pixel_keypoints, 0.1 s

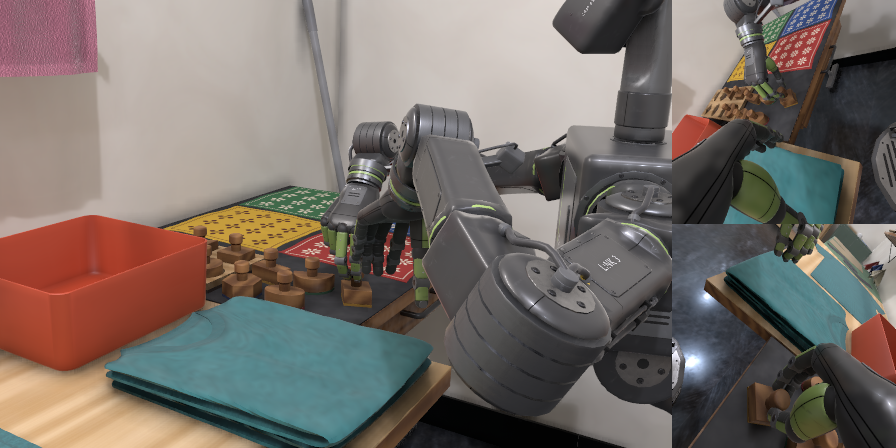R 33 75 1162, -2 96 27, -44 24 -87, 17, tips 15 29 125, 24 61 125, 6 60 125, -10 42 56, -22 41 51. L 83 71 895, -2 96 27, 29 26 -92, 96, tips 15 12 123, 21 -106 124, 4 -106 125, -13 -107 122, -28 -104 102. Base. Camera 1201, 2 -96 -27

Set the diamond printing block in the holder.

R521454498522559493516565504t500520494i498492497m500490496r499501500l500500500 L570443500
